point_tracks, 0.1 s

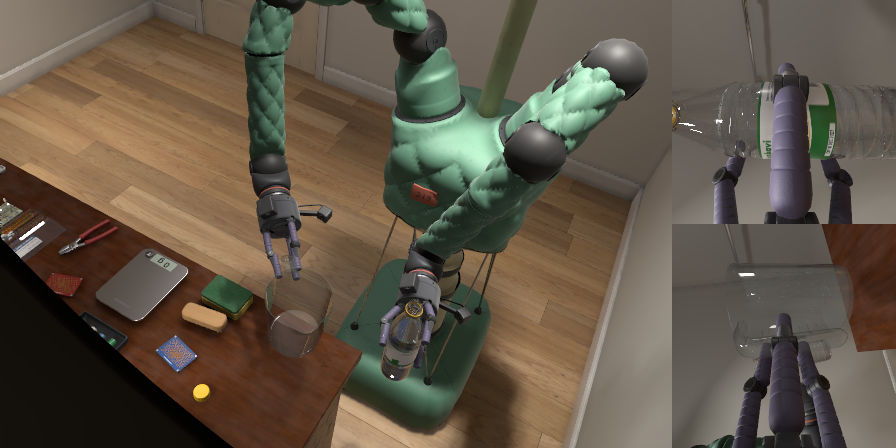R -86 87 1071, 23 85 -48, -60 51 62, 32. L 133 231 1047, -25 68 -69, -55 48 68, 82. Camera 1034, 8 -69 -72
0: (277.8, 215.4, 1.129)
1: (296.9, 262.5, 1.055)
2: (281.7, 275.3, 1.087)
10: (417.4, 297.8, 1.129)
11: (390.3, 357.1, 1.082)
12: (425.9, 338.8, 1.012)

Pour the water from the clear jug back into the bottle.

0: (299.8, 253.1, 1.171)
1: (307.3, 301.9, 1.093)
2: (301.7, 306.6, 1.105)
10: (417.7, 297.8, 1.129)
11: (392.1, 356.3, 1.078)
12: (424.6, 339.6, 1.015)
